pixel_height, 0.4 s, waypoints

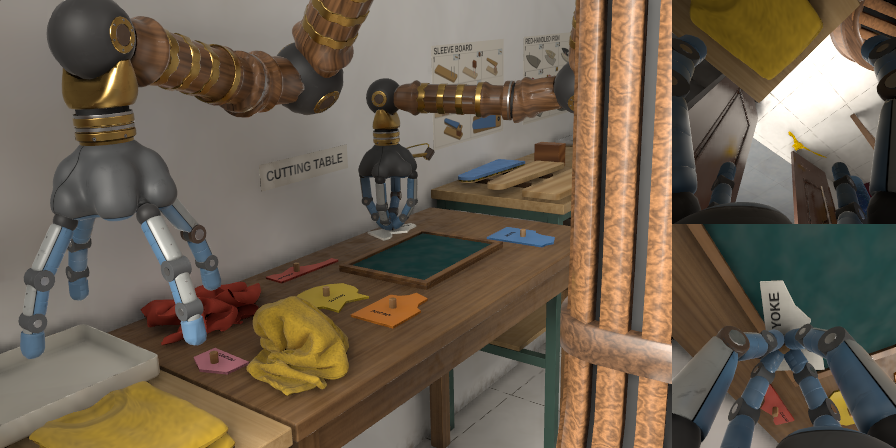R 99 427 1577, 0 100 0, -36 0 -93, 8, tips 0 -13 179, 14 0 178, 0 14 179, -13 0 179. L -239 273 719, 0 100 0, 66 0 75, 195, tips 0 110 179, 110 0 179, 0 -110 179, -110 0 179. Base. Camera 514, -2 26 97, 100 6 0

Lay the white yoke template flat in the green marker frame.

R375231076500468501492t500513492i481500489m499479487r522500487 L130305242500500500500 B500500500
